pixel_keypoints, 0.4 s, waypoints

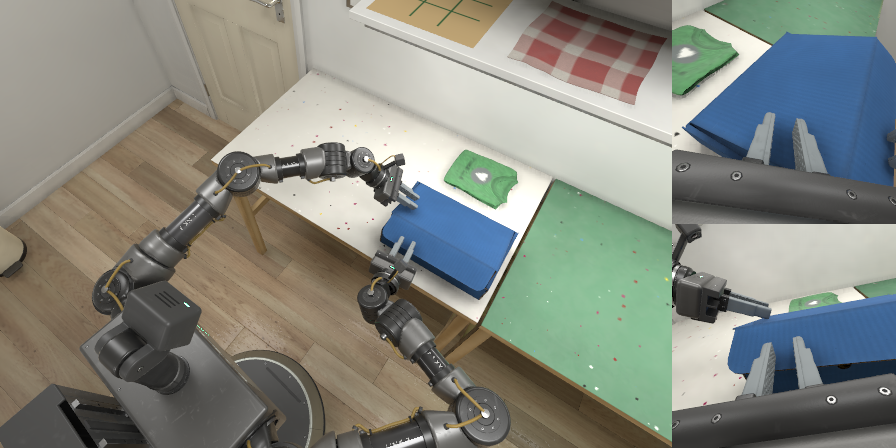R 190 54 1018, 47 -66 58, 88 41 -25, 22. L 224 -66 1089, 80 47 37, -26 83 -49, 22. Base. Camera 1060, -1 -51 -86

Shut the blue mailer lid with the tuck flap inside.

R552577517563524516576534516 L545433500575474500577456500 B500500500
